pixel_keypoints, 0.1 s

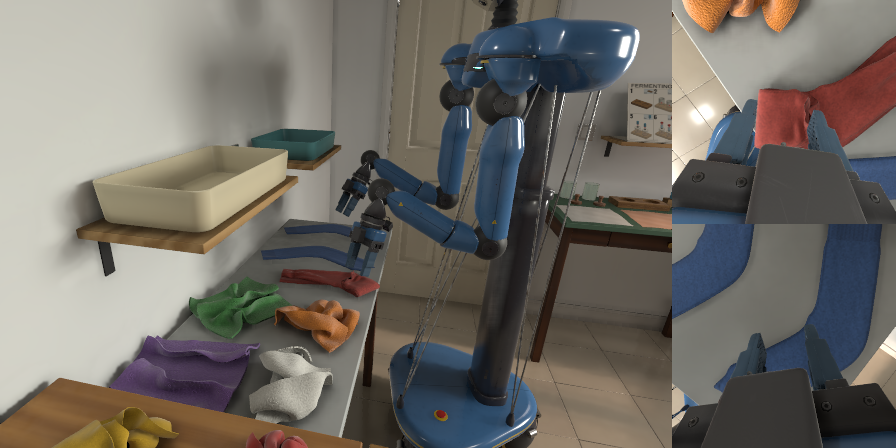R 28 -51 1502, -47 88 2, -53 -30 79, 44. L 62 123 1098, -28 95 15, -59 -29 75, 56. Base. Camera 577, 2 -94 -35

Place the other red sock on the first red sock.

R521438500 L534505498513556500530572500 B500500500
